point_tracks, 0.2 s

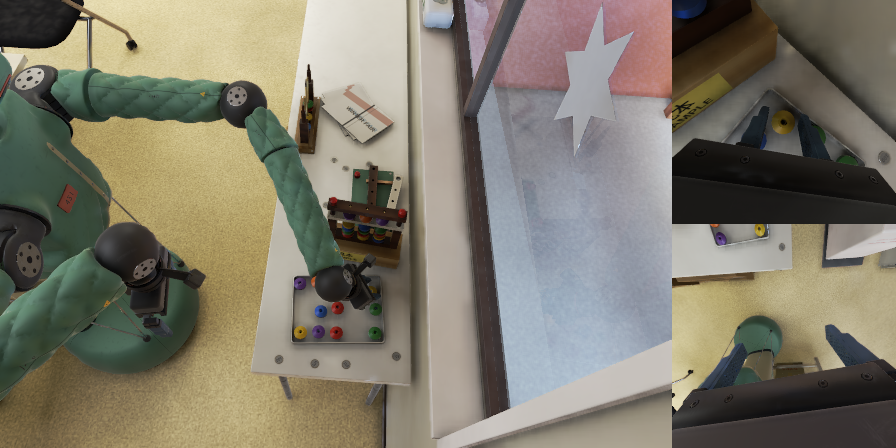R -314 144 871, -3 49 87, 10 87 -49, 110. L 96 176 1269, 49 18 85, 46 78 -43, 41. Base. Camera 1221, 3 -49 -87
0: (146.0, 274.4, 0.767)
1: (169.4, 268.0, 0.903)
2: (164.1, 334.1, 0.840)
10: (349.9, 284.9, 1.167)
11: (375.9, 297.4, 1.256)
12: (364.7, 278.4, 1.282)
base: (0.000, 0.000, 0.000)

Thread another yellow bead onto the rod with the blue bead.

0: (146.0, 274.3, 0.767)
1: (169.4, 268.0, 0.903)
2: (164.0, 334.1, 0.840)
10: (349.6, 286.5, 1.175)
11: (375.4, 298.8, 1.265)
12: (364.4, 280.0, 1.291)
